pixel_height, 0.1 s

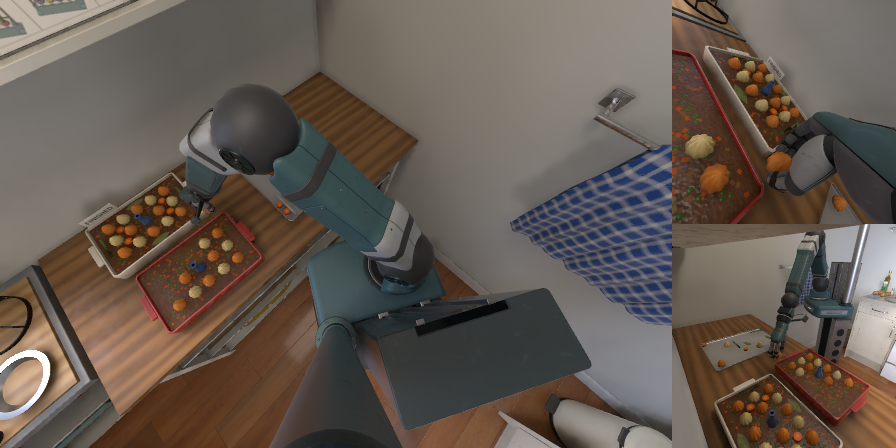R -431 675 319, -2 100 -1, -92 -1 40, 28, tips 14 25 124, 21 68 125, 4 70 125. Base. Camera 790, 0 93 36, 100 0 0

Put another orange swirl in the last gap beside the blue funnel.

R195222115499490500485t501516496i500491498m501494498 B500500500
